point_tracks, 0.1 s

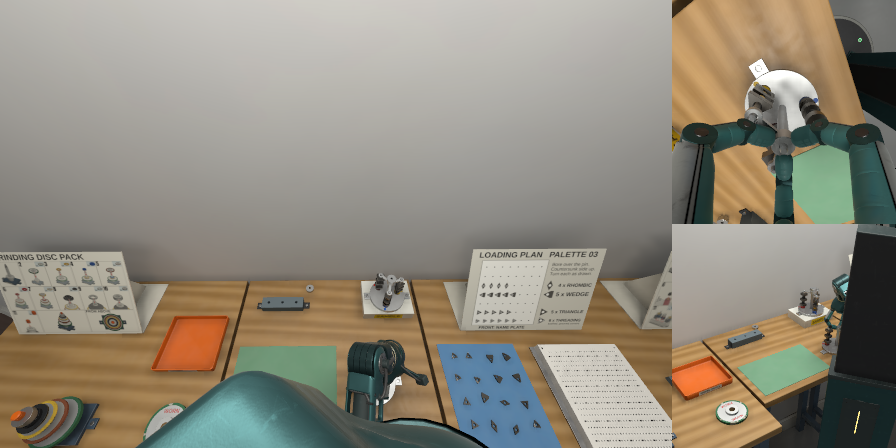R 117 414 689, -2 71 70, -85 35 -39, 20, tips 0 -19 136, 15 8 137, -16 9 136. Base. Head 50 46. Camera 1729, 0 -69 -72
0: (384.3, 358.2, 0.604)
1: (382.8, 368.3, 0.696)
2: (371.5, 376.7, 0.681)
3: (0.000, -0.019, 0.136)
4: (0.015, 0.008, 0.137)
5: (-0.016, 0.009, 0.136)
base: (0.000, 0.000, 0.000)
head: (0.869, 0.803)

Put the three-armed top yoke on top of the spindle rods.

0: (384.2, 358.3, 0.604)
1: (383.4, 367.9, 0.697)
2: (370.8, 377.2, 0.680)
3: (0.000, -0.022, 0.136)
4: (0.017, 0.010, 0.137)
5: (-0.019, 0.011, 0.137)
head: (0.867, 0.803)
